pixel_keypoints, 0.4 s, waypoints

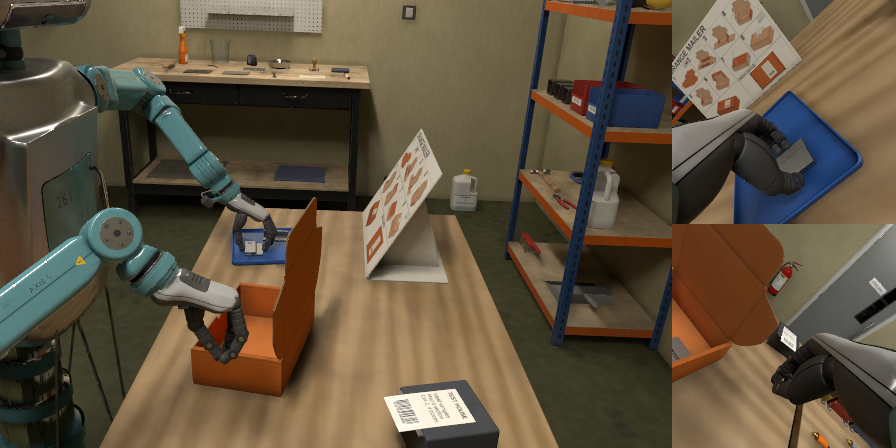R -160 178 861, 11 92 38, 99 -11 0, 0, tips 14 42 123, 22 51 125, 4 51 125. L -205 54 1536, -3 93 37, -99 3 -15, 40, tips 15 -18 124, 21 -72 126, 4 -74 125. Base. Camera 657, 4 -93 -38

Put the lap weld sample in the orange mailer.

R370575500t500503499i499497499m500499500 L417452494410520495426519493t502469492i499523494m500510498 B500500500
